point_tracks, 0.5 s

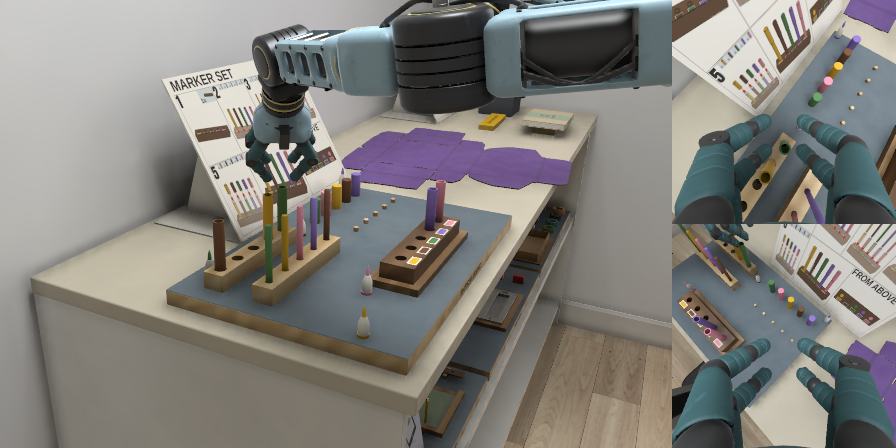R 183 -247 1194, -53 83 14, -32 -36 88, 27, tips 19 -22 131, 19 22 131, -19 22 131, -19 -22 131. L -87 -92 1039, -10 58 81, 99 -3 14, 25, tips 19 21 131, 19 -21 131, -19 -21 131, -19 21 131. Base. Camera 456, 3 -93 -37
0: (473.8, 27.6, 1.177)
1: (442.3, 88.1, 1.173)
2: (430.4, 83.6, 1.215)
3: (0.019, -0.022, 0.131)
4: (0.019, 0.022, 0.131)
5: (-0.019, 0.022, 0.131)
6: (-0.019, -0.022, 0.131)
10: (281.6, 109.7, 0.942)
11: (293.8, 164.0, 1.043)
12: (264.8, 164.6, 1.036)
13: (0.019, 0.021, 0.131)
14: (0.019, -0.021, 0.131)
15: (-0.019, -0.021, 0.131)
16: (-0.019, 0.021, 0.131)
base: (0.000, 0.000, 0.000)

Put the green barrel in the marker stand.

0: (473.7, 27.6, 1.177)
1: (442.1, 88.2, 1.173)
2: (430.3, 83.6, 1.215)
10: (283.3, 122.0, 0.950)
11: (295.2, 174.8, 1.050)
12: (266.3, 175.4, 1.044)
15: (-0.019, -0.020, 0.131)
